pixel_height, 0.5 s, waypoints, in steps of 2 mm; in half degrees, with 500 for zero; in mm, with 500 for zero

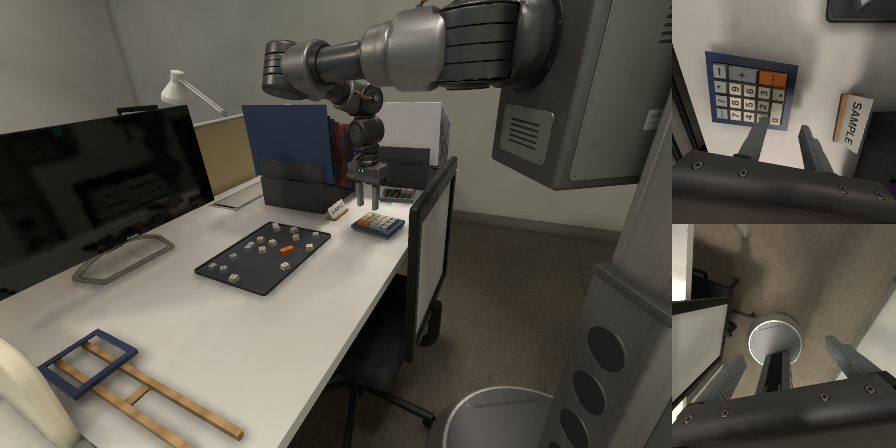R 589 150 834, 0 100 0, 100 0 7, 110. L 70 376 903, 0 100 1, -74 -1 67, 43. Camera 1184, -3 43 90, 100 6 0

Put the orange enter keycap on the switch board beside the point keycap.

R584114517500500500500 L327219404499418500500
